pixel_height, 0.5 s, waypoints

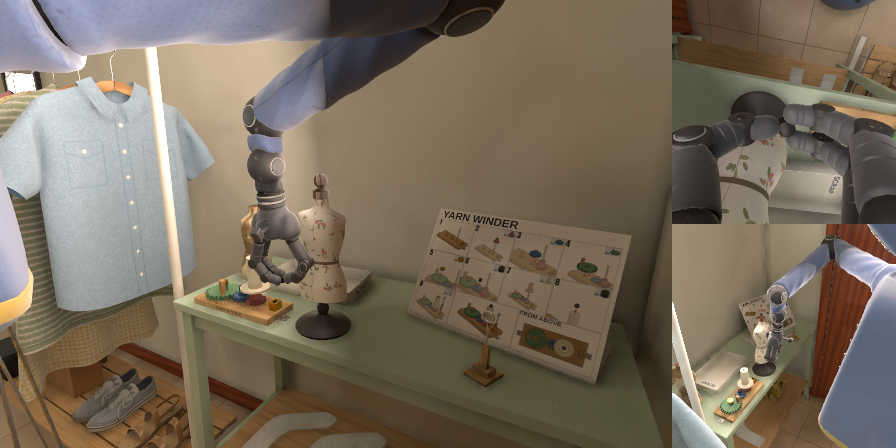R -121 325 790, 8 99 9, -92 4 40, 4, tips 0 -16 158, 15 9 159, -15 14 160. Base. Camera 469, 0 24 97, 100 1 0

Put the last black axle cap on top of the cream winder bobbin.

R258252181494493505496t500503499i500498499m500496498 B500500500
